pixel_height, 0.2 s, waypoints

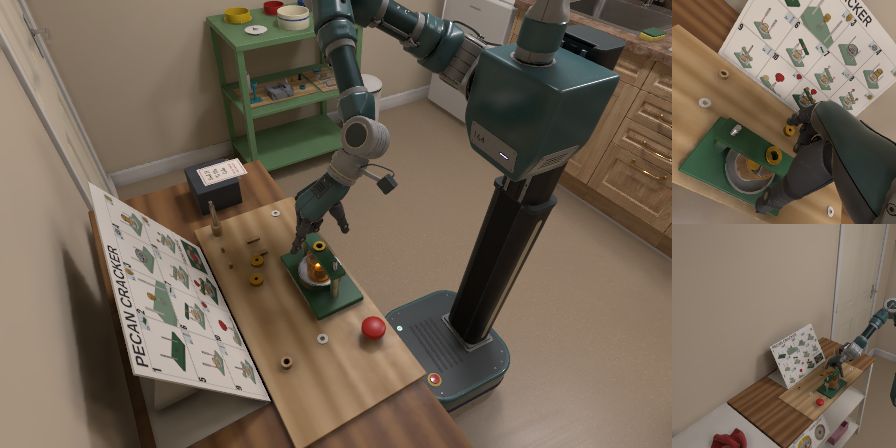R -23 605 576, 1 100 1, -87 1 -50, 71, tips 15 -11 123, 16 105 124, 6 44 78, -10 40 66, -22 39 59. Base. Camera 746, 1 70 71, 100 -2 0

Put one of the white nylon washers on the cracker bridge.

R319237142500500500501t500499500i500501500m500500496r500500500l500500500 B500500500
